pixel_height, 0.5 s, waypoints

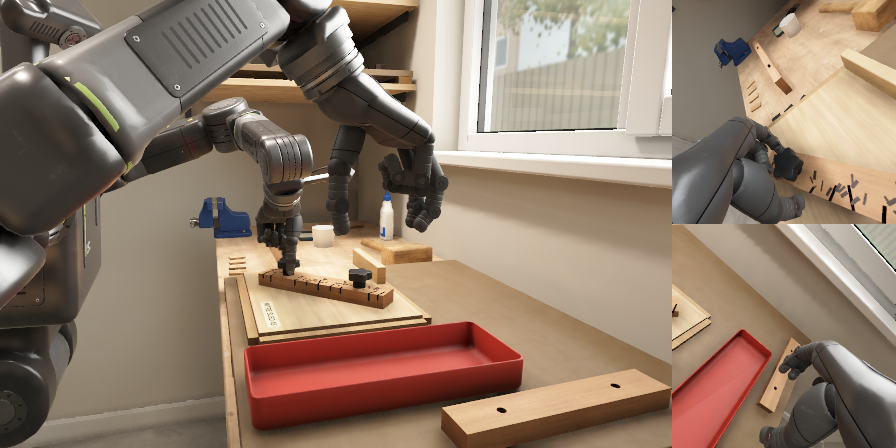R 45 77 442, 0 100 0, 94 0 35, 66, tips 15 6 124, 24 88 126, 6 87 125, -10 40 66, -21 39 60. L -89 222 811, 0 100 1, 24 1 -97, 34, tips 15 -14 124, 15 -83 125, 6 -43 74, -10 -41 65, -21 -39 58. Base. Camera 332, 0 18 98, 100 0 0

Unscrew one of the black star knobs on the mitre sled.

R380218255500500500501t500500500i500499500m500500500r500500499l500500499 L275266110500517500497t500500500i500507500m500500500r500500501l500500501 B500500500
